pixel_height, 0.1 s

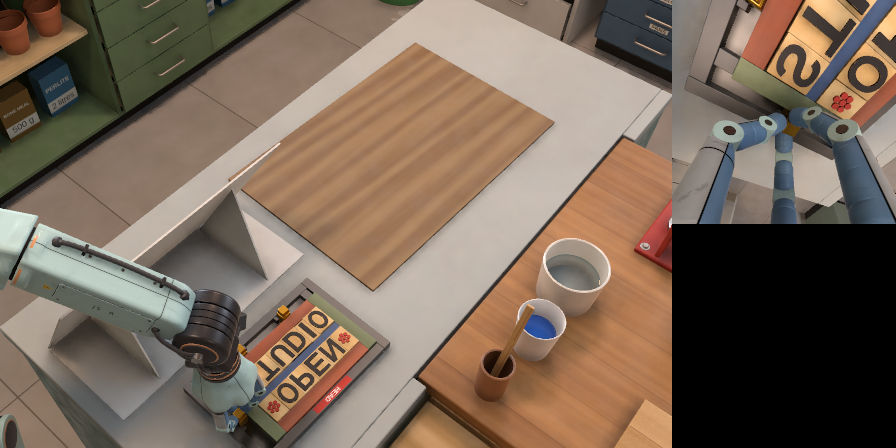R -146 1077 482, 4 100 1, 77 -2 -64, 8, tips 0 -6 145, 13 7 148, -13 7 149. Base. Camera 1116, 1 79 62, 100 -1 0

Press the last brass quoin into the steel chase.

R234407041501500500492t500500501i495498496m503499497 B500500500
